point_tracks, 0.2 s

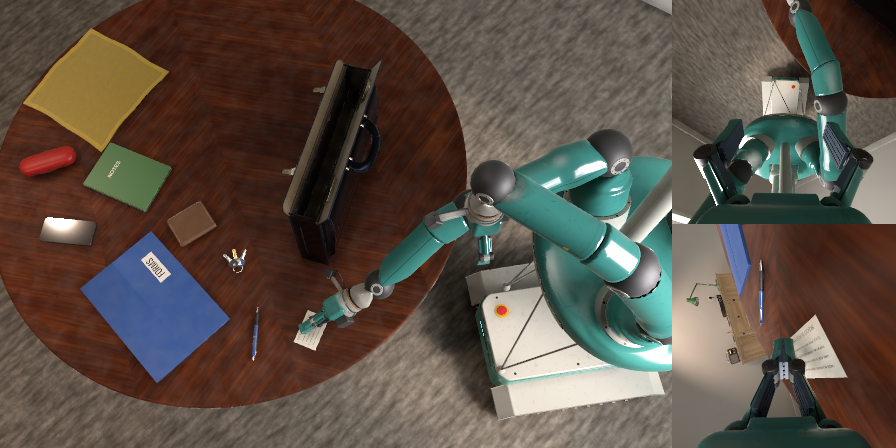R -77 262 1757, -78 50 37, 51 17 84, 0. L 270 23 1341, 7 39 92, -14 -91 40, 96. Camera 2485, -6 -39 -92
0: (341.7, 304.7, 1.713)
1: (302.3, 326.4, 1.748)
2: (306.6, 326.7, 1.765)
10: (482.7, 209.5, 1.231)
11: (468.3, 208.0, 1.364)
12: (481.4, 262.8, 1.318)

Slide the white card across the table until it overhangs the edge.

0: (341.5, 305.1, 1.715)
1: (302.2, 326.7, 1.751)
2: (306.5, 327.0, 1.768)
